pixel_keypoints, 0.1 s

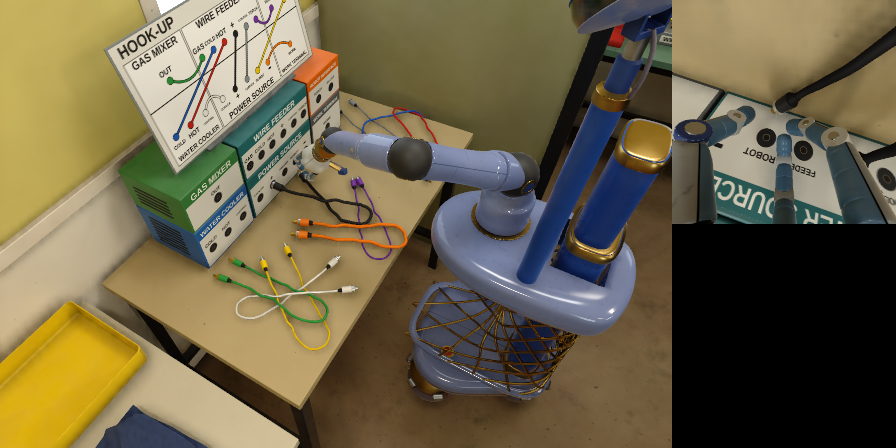R -96 -176 1518, -36 20 91, -75 53 -41, 28, tips 0 -44 147, 10 6 146, -10 6 147. Base. Camera 1911, -4 -64 -76

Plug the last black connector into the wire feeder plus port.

R481398500476410501462423499t500499500i500500500m500501500 B500500500
